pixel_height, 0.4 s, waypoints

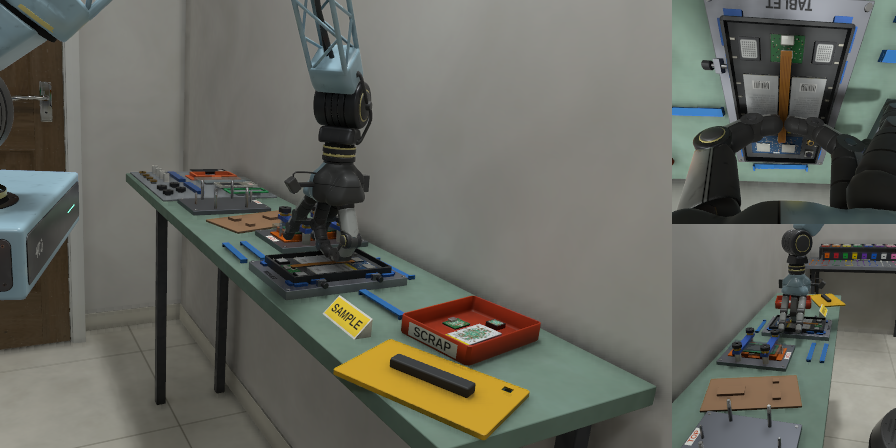R 16 320 1070, 0 100 0, -49 0 87, 1, tips 0 -14 158, 30 125 157, 0 11 160, -30 121 160. Camera 360, 2 23 97, 100 -8 0

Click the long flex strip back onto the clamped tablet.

R322265024500500500499t500504498i500497503m500494497r500501499
